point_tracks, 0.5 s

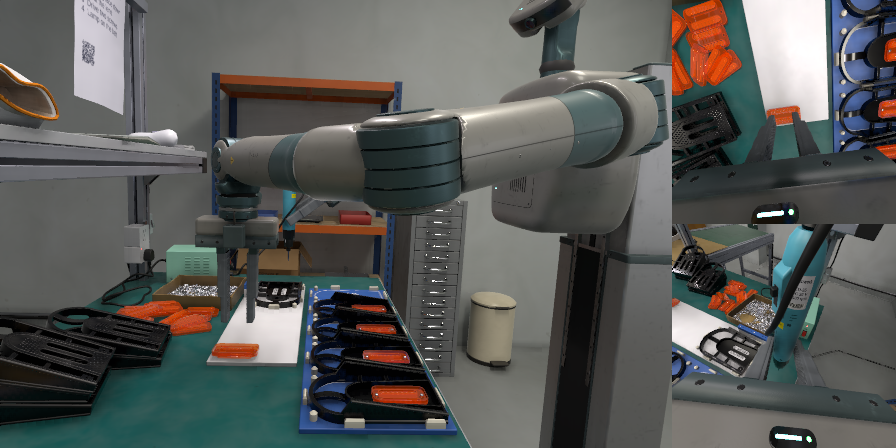R -134 -14 1197, -78 58 -24, -38 -14 92, 36. L -167 153 715, -3 99 14, 100 3 5, 31. Base. Camera 328, 4 -99 -13
0: (321.2, 194.4, 1.225)
1: (290.9, 219.5, 1.172)
2: (285.5, 217.0, 1.223)
10: (237.3, 243.6, 0.698)
11: (252.1, 313.1, 0.716)
12: (222.0, 312.6, 0.714)
base: (0.000, 0.000, 0.000)

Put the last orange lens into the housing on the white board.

0: (321.5, 194.1, 1.226)
1: (290.6, 218.8, 1.177)
2: (286.2, 216.8, 1.219)
10: (235.0, 250.4, 0.690)
11: (250.1, 320.7, 0.707)
12: (219.6, 320.2, 0.705)
